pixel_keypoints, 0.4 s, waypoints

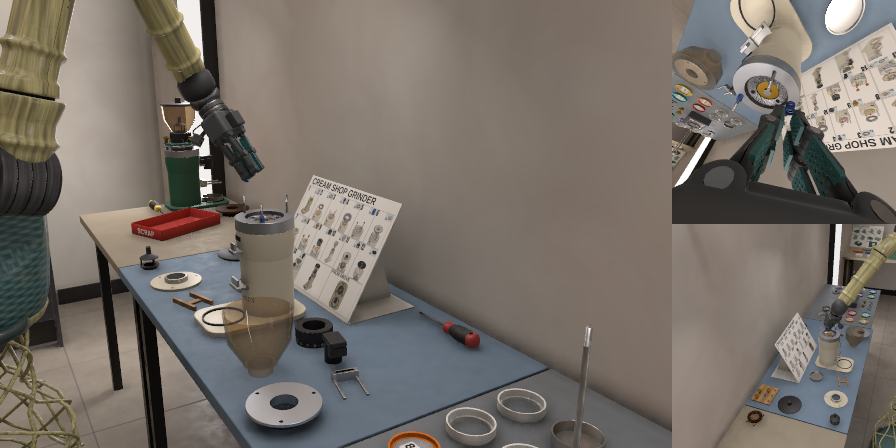R -201 -130 1420, 54 84 2, 38 -26 89, 11. Base. Camera 594, -1 -96 -27

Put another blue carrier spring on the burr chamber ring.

R382355478408424479413420475 B500500500
